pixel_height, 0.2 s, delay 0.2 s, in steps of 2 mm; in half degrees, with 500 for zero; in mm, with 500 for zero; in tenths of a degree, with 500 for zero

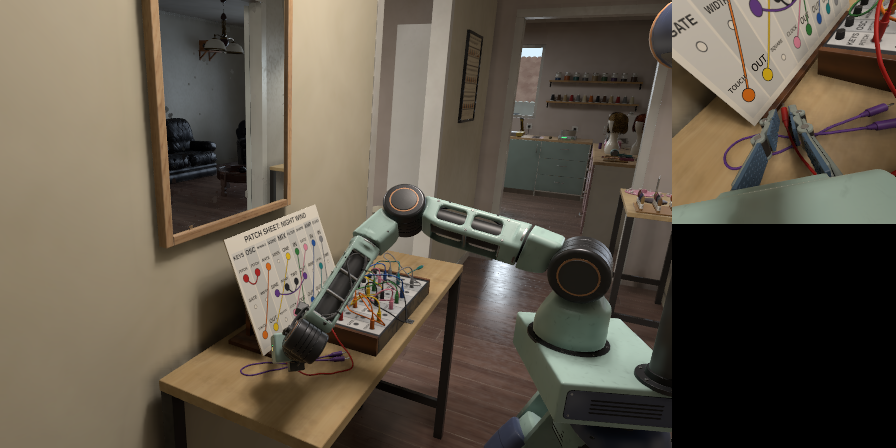R -106 628 1034, -23 57 79, 96 1 27, 20. Base. Camera 1450, 1 28 96, 100 -3 0

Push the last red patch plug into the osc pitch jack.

R283352410499500500480 B500500500
